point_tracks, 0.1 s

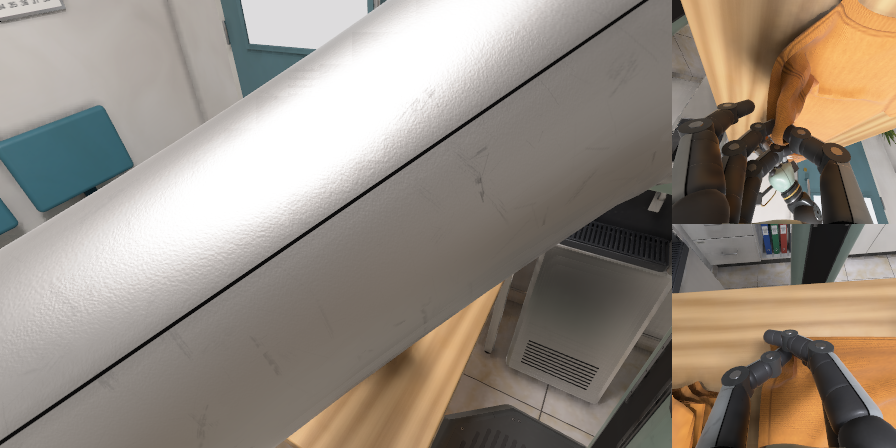R 215 33 835, 60 78 14, -55 54 -64, 0, tips 0 0 141, 23 -12 140, 0 13 151, -23 49 147. L 65 128 634, 26 37 89, -93 -15 33, 0, tips 0 3 141, 23 -41 146, 0 -12 149, -23 12 141. Base. Camera 618, -8 -79 -61
0: (402.6, 194.1, 0.817)
1: (436.7, 235.8, 0.841)
2: (433.1, 241.0, 0.828)
3: (0.000, 0.000, 0.141)
4: (0.023, -0.012, 0.140)
5: (0.000, 0.013, 0.151)
6: (-0.023, 0.049, 0.147)
10: (359.8, 284.6, 0.527)
11: (369.0, 300.0, 0.637)
12: (380.8, 302.6, 0.631)
13: (0.000, 0.003, 0.141)
14: (0.023, -0.041, 0.146)
15: (0.000, -0.012, 0.149)
16: (-0.023, 0.012, 0.141)
base: (0.000, 0.000, 0.000)

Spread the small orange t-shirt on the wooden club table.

0: (400.9, 193.1, 0.818)
1: (435.6, 234.5, 0.841)
2: (432.0, 239.7, 0.828)
3: (0.000, 0.014, 0.132)
5: (0.000, -0.013, 0.139)
6: (-0.023, 0.049, 0.146)
10: (364.5, 283.3, 0.527)
11: (367.5, 299.5, 0.638)
12: (379.6, 300.8, 0.634)
13: (0.000, -0.009, 0.133)
15: (0.000, 0.010, 0.139)
16: (-0.023, 0.013, 0.141)
